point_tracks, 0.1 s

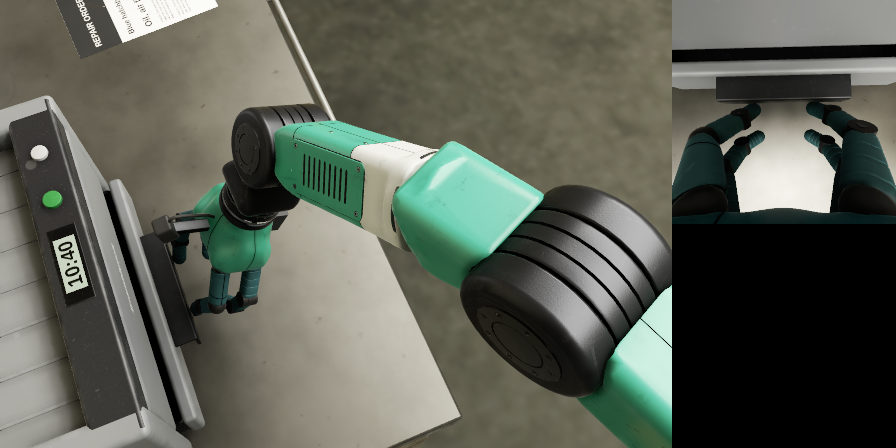R -151 61 851, -41 52 74, -38 -84 38, 50, tips 18 -33 147, 18 33 147, -18 33 146, -18 -32 146. Camera 1653, -1 -41 -91
0: (236.4, 221.3, 0.762)
1: (213.2, 303.3, 0.838)
2: (194.0, 250.1, 0.864)
3: (0.018, -0.033, 0.147)
4: (0.018, 0.033, 0.147)
5: (-0.018, 0.033, 0.146)
6: (-0.018, -0.032, 0.146)

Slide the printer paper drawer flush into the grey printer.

0: (221.0, 227.7, 0.759)
1: (198.5, 309.6, 0.835)
2: (179.6, 255.6, 0.862)
4: (0.018, 0.034, 0.147)
6: (-0.018, -0.033, 0.146)
